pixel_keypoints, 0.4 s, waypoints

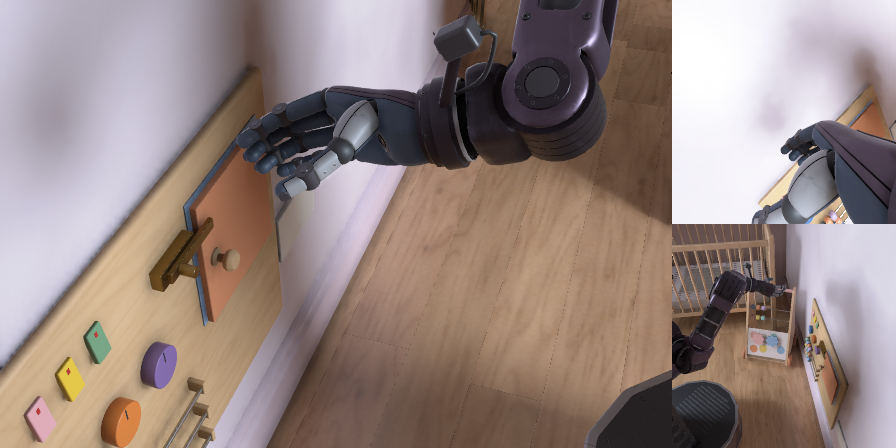R -47 -44 654, -85 51 -12, -39 -46 79, 65, tips 13 0 105, 18 77 106, 3 78 105, -10 78 102, -24 80 90. Camera 1276, -2 -76 -65

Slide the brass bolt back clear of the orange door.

R524355637411488669402452651t500508500i500498500m500496500r500498500l500497501
